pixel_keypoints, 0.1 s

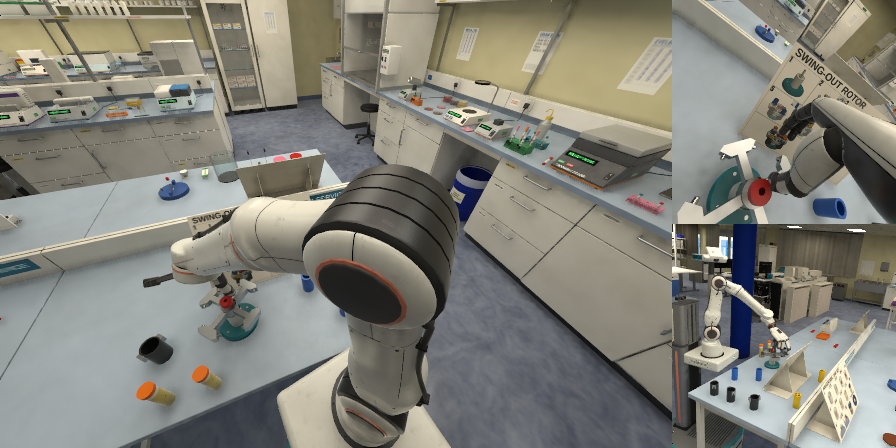R -334 174 708, -1 73 68, -29 -65 70, 77, tips 18 21 176, 34 119 178, 9 119 178, -14 57 94, -31 56 85. Base. Camera 759, 0 -73 -68

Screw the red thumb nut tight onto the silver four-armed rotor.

R383550489396608483397565497t501485500i500500499m500500500r500500500l500500500 B500500500
